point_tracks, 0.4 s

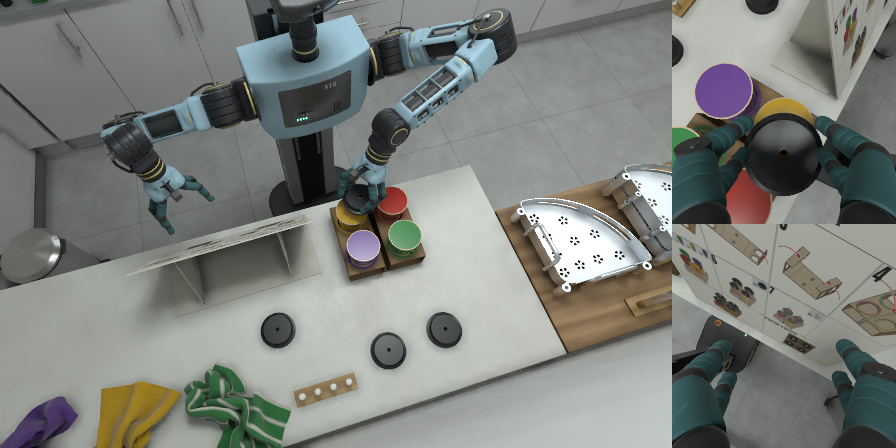R -364 -35 962, 22 56 80, -69 66 -28, 103, tips 19 -60 131, 19 60 132, -19 60 131, -19 -60 131. L 55 -68 1042, -31 68 67, -72 -63 29, 60, tips 19 38 131, 19 -38 131, -19 -43 131, -19 43 131. Base. Camera 1087, -2 -41 -91
0: (156.9, 176.2, 0.866)
1: (205.3, 192.3, 0.979)
2: (164.8, 225.5, 0.945)
3: (0.019, -0.060, 0.131)
4: (0.019, 0.060, 0.132)
5: (-0.019, 0.060, 0.131)
6: (-0.019, -0.060, 0.131)
10: (373.0, 161.6, 0.962)
11: (344.8, 188.0, 1.054)
12: (367.2, 206.3, 1.030)
13: (0.019, 0.038, 0.131)
14: (0.019, -0.038, 0.131)
15: (-0.019, -0.043, 0.131)
16: (-0.019, 0.043, 0.131)
base: (0.000, 0.000, 0.000)

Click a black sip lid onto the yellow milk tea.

0: (157.0, 176.2, 0.866)
1: (205.4, 192.3, 0.979)
2: (164.7, 225.6, 0.945)
4: (0.019, 0.060, 0.131)
6: (-0.019, -0.059, 0.131)
10: (364.9, 170.2, 0.963)
11: (337.4, 195.8, 1.055)
12: (359.6, 214.4, 1.031)
15: (-0.019, -0.007, 0.123)
16: (-0.019, 0.007, 0.123)
